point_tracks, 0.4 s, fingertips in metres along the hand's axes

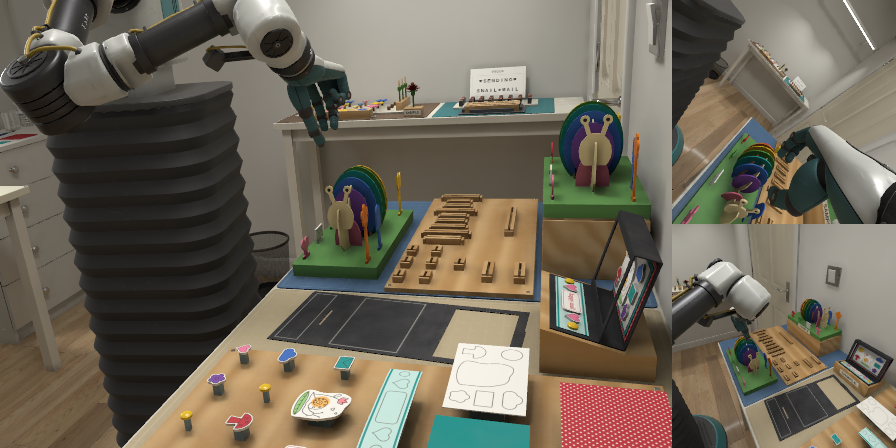R -19 -148 986, 30 83 48, 23 -55 80, 42, tips 15 18 124, 24 75 125, 7 75 125, -10 40 66, -21 39 60. Base. Camera 383, -9 -95 -31
0: (297.9, 56.4, 0.929)
1: (318.0, 137.5, 0.961)
2: (327.7, 120.8, 1.011)
3 thumb: (0.015, 0.018, 0.124)
4 index: (0.024, 0.075, 0.125)
5 middle: (0.007, 0.075, 0.125)
6 ring: (-0.010, 0.040, 0.066)
7 little: (-0.021, 0.039, 0.060)
base: (0.000, 0.000, 0.000)

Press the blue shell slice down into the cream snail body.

done
